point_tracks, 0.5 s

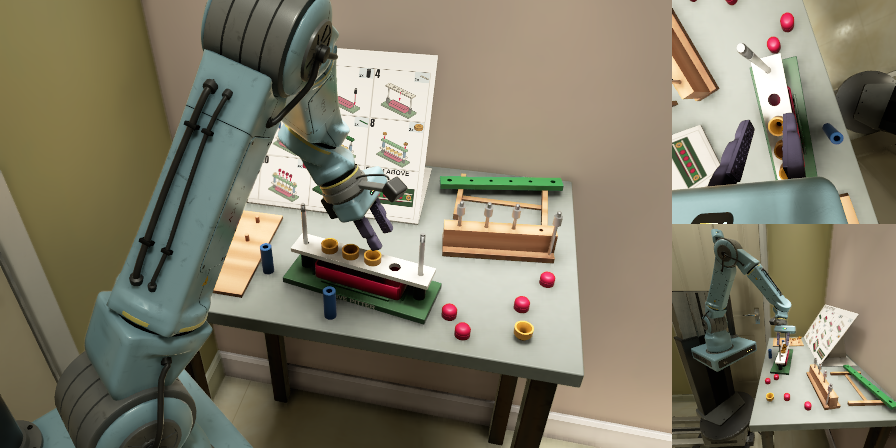R 60 25 962, 47 80 37, -42 57 -70, 35. Base. Camera 736, -3 -79 -62
0: (337.1, 173.8, 0.917)
1: (381.1, 228.7, 0.981)
2: (367.4, 250.1, 0.942)
base: (0.000, 0.000, 0.000)

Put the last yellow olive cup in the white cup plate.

0: (411.2, 165.2, 0.850)
1: (444.9, 226.4, 0.920)
2: (433.1, 248.9, 0.882)
